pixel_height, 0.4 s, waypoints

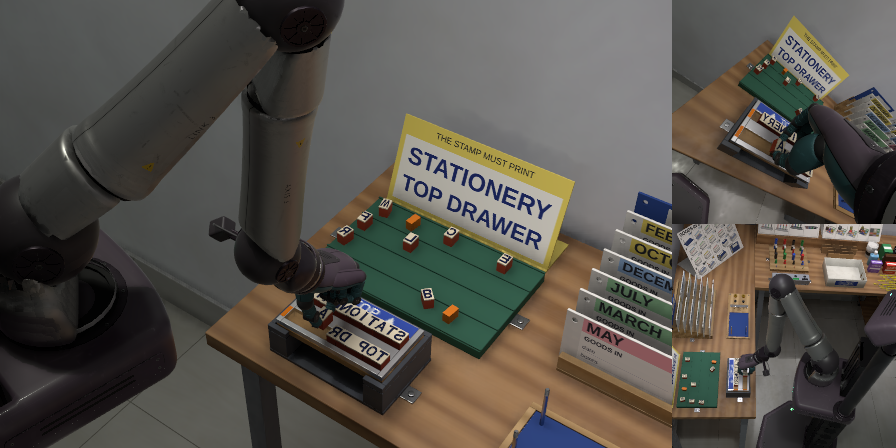R -42 998 931, 0 100 0, 60 0 80, 8, tips 15 30 124, 15 61 125, 7 45 63, -10 42 56, -22 41 51. Base. Camera 1087, -2 67 74, 100 3 0

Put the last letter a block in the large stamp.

R324313085500502501492t501516495i502485495m500500500r500500500l501499501 B500500500
